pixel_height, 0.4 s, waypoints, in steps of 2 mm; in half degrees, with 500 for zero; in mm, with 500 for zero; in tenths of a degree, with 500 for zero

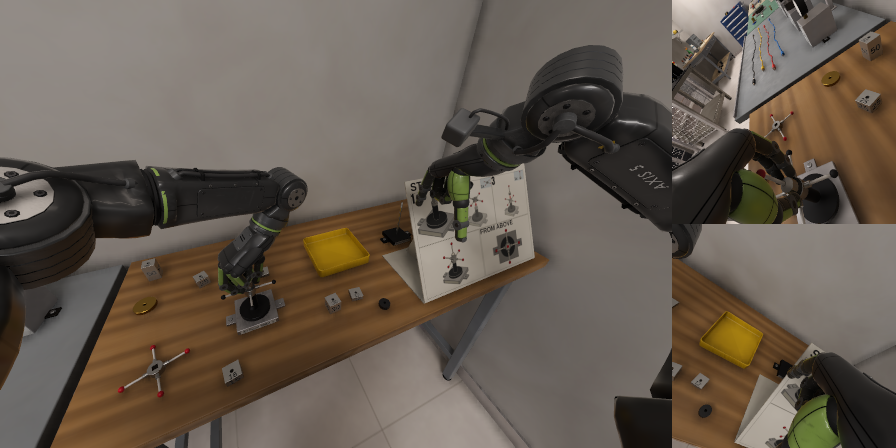R 182 218 349, 0 100 0, -27 0 96, 72, tips 15 -12 123, 15 105 124, 6 44 74, -10 41 67, -22 39 59. L -188 376 337, 0 100 0, 83 0 56, 16, tips 16 -32 124, 24 -63 125, 6 -64 125, -10 -43 56, -22 -42 51. Base. Camera 1341, 0 56 83, 100 0 0

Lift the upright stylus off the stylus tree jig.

R437215562500500500499t500500500i500500500m500500500r500500500l500500500 L247282482500600500504t499503500i500499500m500499500r500502505l501503506 B500500500
